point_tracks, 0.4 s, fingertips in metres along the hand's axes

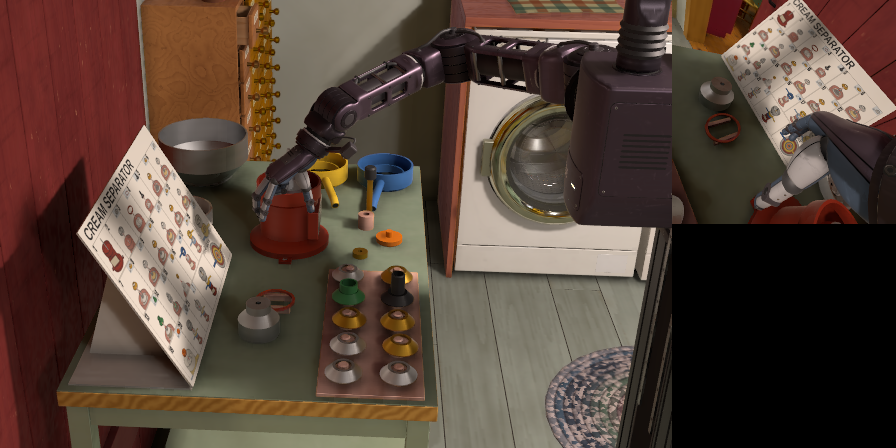R -89 -24 1726, -3 89 45, -93 14 -34, 79, tips 13 -7 104, 20 85 105, 5 85 105, -8 34 55, -18 33 49. Base. Camera 892, 2 -89 -45
0: (285.6, 147.2, 1.672)
1: (311.2, 206.1, 1.743)
2: (258.4, 213.6, 1.709)
3 thumb: (0.013, -0.007, 0.104)
4 index: (0.020, 0.085, 0.105)
5 middle: (0.005, 0.085, 0.105)
6 ring: (-0.008, 0.034, 0.055)
7 little: (-0.018, 0.033, 0.049)
base: (0.000, 0.000, 0.000)

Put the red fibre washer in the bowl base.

0: (276.8, 198.5, 1.631)
1: (303.6, 257.4, 1.700)
2: (248.4, 264.4, 1.670)
4 index: (0.020, 0.086, 0.105)
